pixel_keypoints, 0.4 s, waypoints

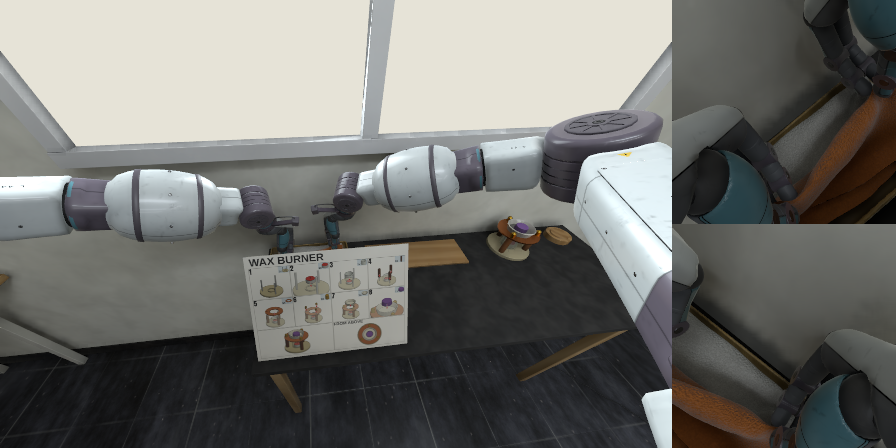R -7 71 793, 3 90 43, -26 -41 88, 0, tips 22 51 151, 29 72 154, 6 69 152. L -167 109 751, 2 90 43, -6 43 -90, 0, tips 23 -50 152, 29 -71 154, 6 -68 153. Base. Head -5 42. Camera 694, 0 -74 -67

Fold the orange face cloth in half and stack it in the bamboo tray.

R496482503t501518493i500484494m500497499 L446502507450551507450546507t501480492i500514495m500504498 B500500500
